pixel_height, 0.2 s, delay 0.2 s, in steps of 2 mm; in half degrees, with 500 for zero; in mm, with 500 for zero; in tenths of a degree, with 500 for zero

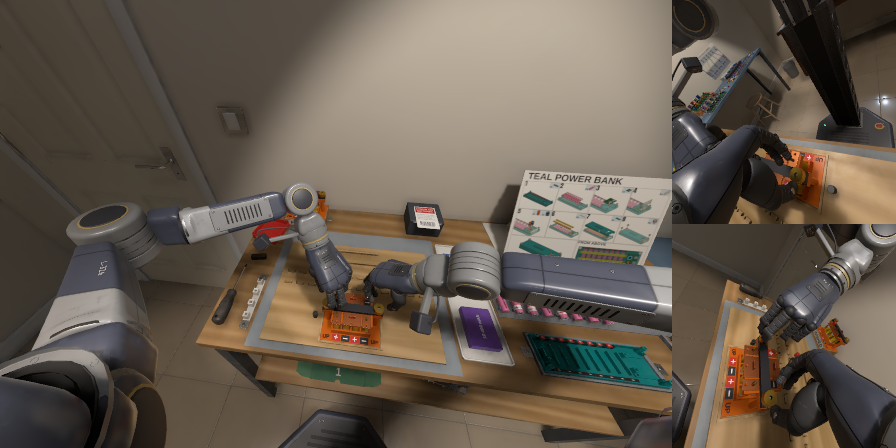R 106 489 251, 0 100 0, -78 0 62, 29, tips 14 25 124, 24 69 125, 6 69 126, -10 40 66, -22 39 59. L -22 489 265, 0 100 0, -59 0 81, 29, tips 15 -25 124, 24 -69 125, 6 -69 125, -10 -41 66, -21 -39 60. Base. Camera 1463, 0 69 72, 100 0 0

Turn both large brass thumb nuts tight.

R380300487500485500502t501499501i500501500m500501500r500500500l500500500 L326294487500485500501t500501500i500499500m500499500r500500499l500500499 B500500500
